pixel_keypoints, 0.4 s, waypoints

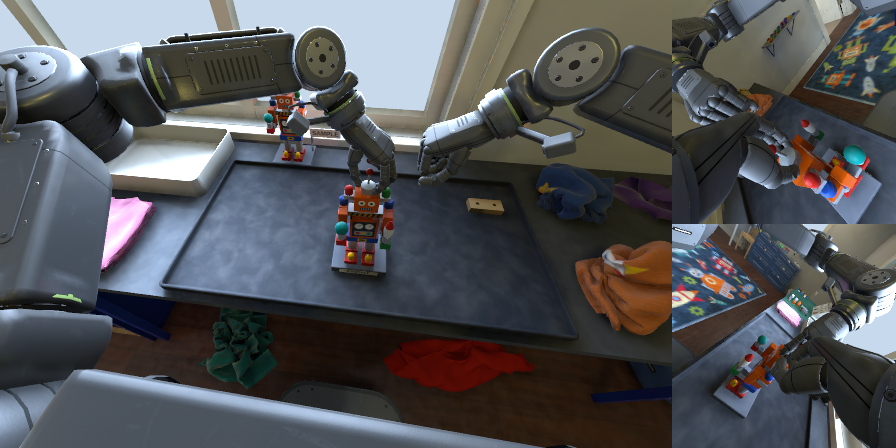R 152 -70 416, -8 60 79, -99 -14 0, 0, tips 29 55 86, 17 35 53, 4 34 53, -8 31 50, -18 32 46. L 56 -71 449, -1 61 79, -92 -32 23, 20, tips 13 -25 104, 20 -57 105, 5 -57 105, -9 -36 47, -18 -35 43. Base. Camera 555, 0 -61 -79

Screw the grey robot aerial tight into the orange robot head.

R625333499596437500584434501t500500500m501500500r500500500l500499501 L538346502523434505539446494t501500500i500499500m500499500r500500500l501501501 B500500500
